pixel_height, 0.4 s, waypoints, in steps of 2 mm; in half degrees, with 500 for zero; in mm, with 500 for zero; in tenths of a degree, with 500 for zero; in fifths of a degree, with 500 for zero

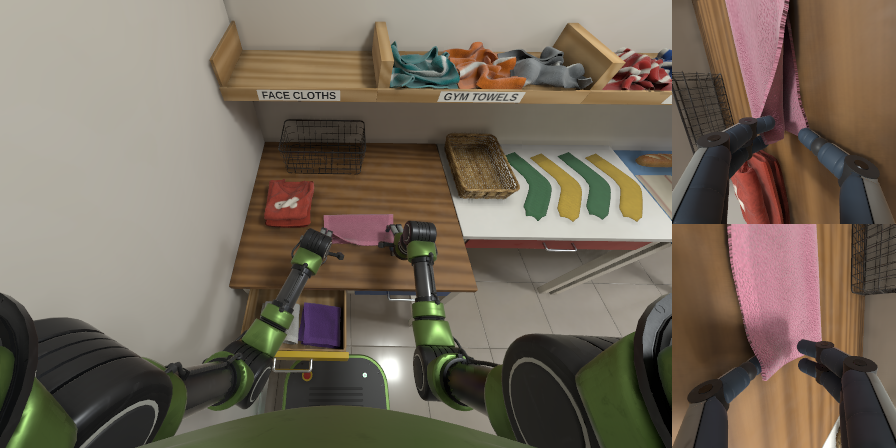R 206 835 479, -14 69 71, 1 -71 70, 30, tips 0 -24 145, 12 23 146, -12 23 146. L -38 832 465, 16 64 75, -26 76 -59, 28, tips 0 24 146, 12 -18 146, -12 -23 147. Base. Head 0 57. Camera 1639, 0 84 54, 100 0 0

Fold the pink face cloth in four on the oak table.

R390236404500500500496t500501500i500499500m500498500 L324240405500500500495t500495499i500502499m500504499 B500500500 E500500
